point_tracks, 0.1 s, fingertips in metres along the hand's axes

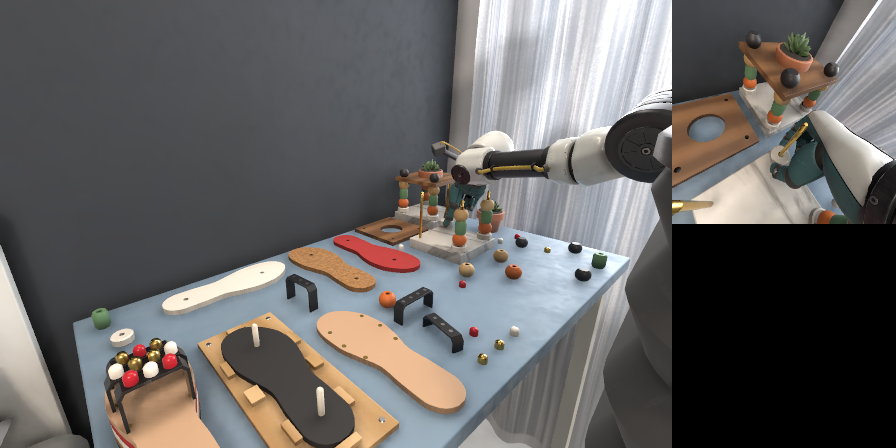R 284 -13 906, -26 89 38, 28 -31 91, 16, tips 16 24 124, 16 65 125, 7 45 63, -10 42 56, -22 42 51. Base. Camera 346, -4 -94 -33
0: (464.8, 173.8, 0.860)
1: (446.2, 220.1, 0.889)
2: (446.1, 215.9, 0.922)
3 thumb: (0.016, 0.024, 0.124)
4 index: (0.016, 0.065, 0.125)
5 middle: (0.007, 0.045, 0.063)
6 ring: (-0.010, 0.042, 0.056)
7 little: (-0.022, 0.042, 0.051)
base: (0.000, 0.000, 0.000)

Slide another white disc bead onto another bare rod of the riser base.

0: (464.6, 176.5, 0.861)
1: (445.9, 221.6, 0.897)
2: (445.9, 219.1, 0.917)
3 thumb: (0.016, 0.034, 0.122)
4 index: (0.017, 0.056, 0.123)
6 ring: (-0.011, 0.042, 0.057)
7 little: (-0.021, 0.041, 0.051)
